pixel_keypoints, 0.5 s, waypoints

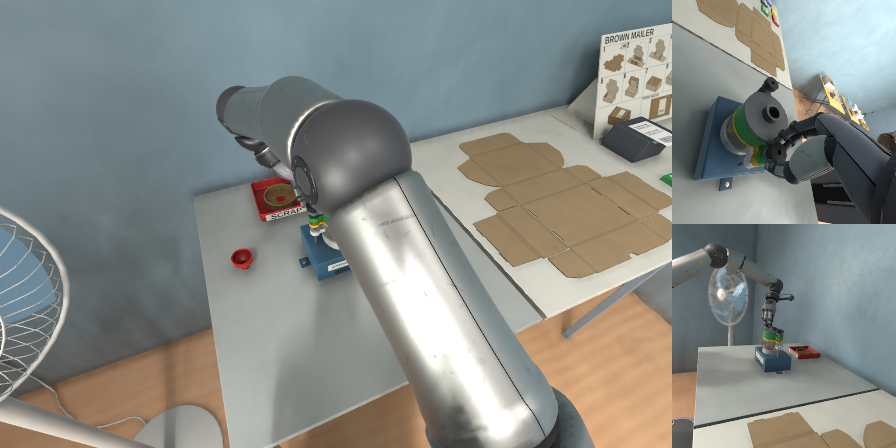R -42 -36 586, 1 67 74, 95 22 -20, 19, tips 12 23 104, 20 54 106, 5 55 105, -8 36 47. Base. Head -22 48. Camera 580, 0 -67 -74

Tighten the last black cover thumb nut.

R472388499465475482488464517t500495500i500505500m500505500r500500500 B500500500 E501500
